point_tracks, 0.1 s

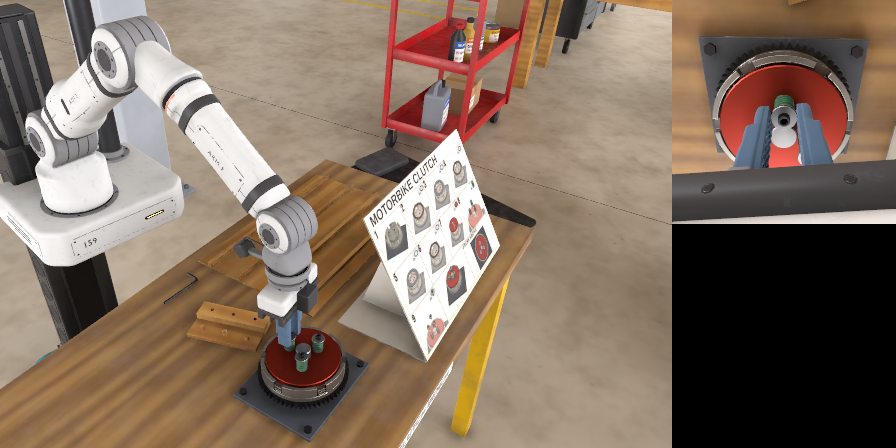R -78 183 954, -3 81 58, 45 -51 73, 20. Base. Camera 803, 3 -82 -57
0: (287.2, 277.8, 0.884)
1: (282.2, 339.8, 0.939)
2: (294.5, 324.1, 0.969)
base: (0.000, 0.000, 0.000)

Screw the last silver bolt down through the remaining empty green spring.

0: (287.1, 278.0, 0.884)
1: (285.4, 336.0, 0.946)
2: (291.6, 328.2, 0.961)
